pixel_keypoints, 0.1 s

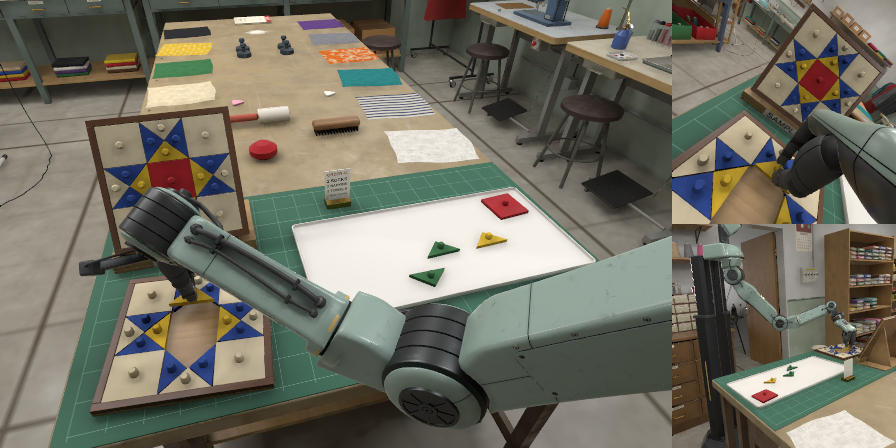R -250 107 704, 0 78 63, -25 -61 75, 1, tips 19 41 149, 22 69 151, 8 54 76, -14 51 67. Base. Camera 583, 0 -78 -63

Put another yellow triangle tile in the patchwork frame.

R340519512357601513357592507t501510497i501490497m500500500r500500500
